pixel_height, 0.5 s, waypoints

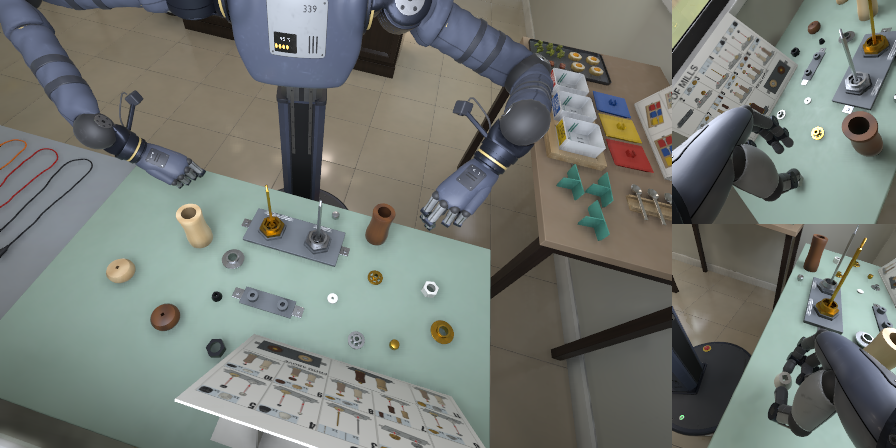R -319 656 574, 13 92 38, 94 0 -33, 9, tips 18 29 106, 18 62 108, 6 43 67, -10 41 60, -21 40 54. L 251 518 379, 0 100 0, 76 0 65, 27, tips 15 -26 124, 24 -68 125, 6 -68 125, -10 -41 66, -21 -39 59. Base. Camera 711, 7 83 55, 100 -9 0

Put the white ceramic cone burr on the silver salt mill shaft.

R204157150501474500491t499502499i500495498m500501496r499502497l500501498 L436215193500500500499t500500500i500500500m499500500r500500500l500500500 B500500500
